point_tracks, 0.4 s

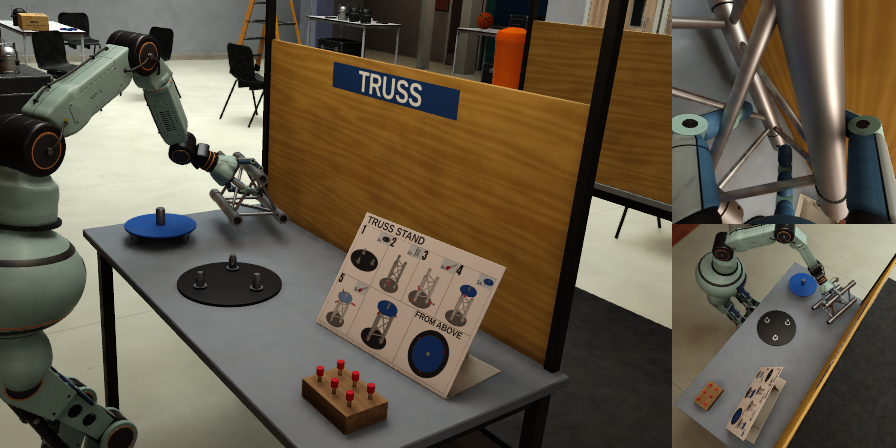R -242 -115 2141, 78 41 48, 62 -38 -68, 62, tips 0 -47 144, 31 18 142, -29 18 141. Base. Camera 1484, 6 -94 -33
0: (220.9, 167.2, 2.083)
1: (247.5, 190.6, 2.169)
2: (262.4, 179.2, 2.112)
3: (0.000, -0.047, 0.144)
4: (0.031, 0.018, 0.142)
5: (-0.029, 0.018, 0.141)
base: (0.000, 0.000, 0.000)

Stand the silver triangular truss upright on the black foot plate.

0: (219.8, 166.7, 2.075)
1: (248.3, 188.3, 2.156)
2: (260.1, 179.8, 2.108)
3: (0.000, -0.023, 0.141)
4: (-0.003, 0.002, 0.129)
5: (0.001, 0.000, 0.130)
